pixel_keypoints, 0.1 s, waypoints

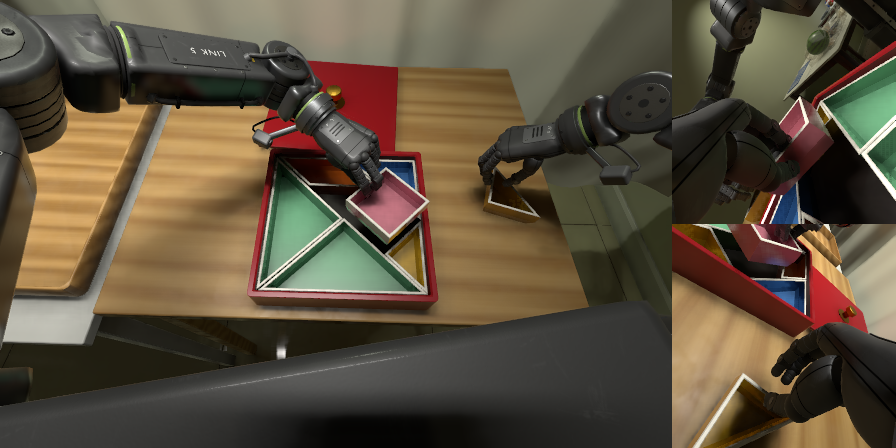R 275 -76 536, 2 47 88, -94 -30 18, 16, tips 13 25 104, 20 53 105, 5 54 105, -9 34 55, -18 33 50. L 46 -59 494, 46 58 68, -57 -39 72, 0, tips 13 -33 103, 19 -46 105, 5 -47 104, -9 -36 47, -18 -35 43. Base. Head -9 62. Camera 1391, 0 -47 -88

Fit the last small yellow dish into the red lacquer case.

R690368536664445530645438528t499500500i500500500m500500500r500500499l500500500 L491363528523448520530452528t502488496i499507497m500507497r500500500l501501501 B500500500 E499500
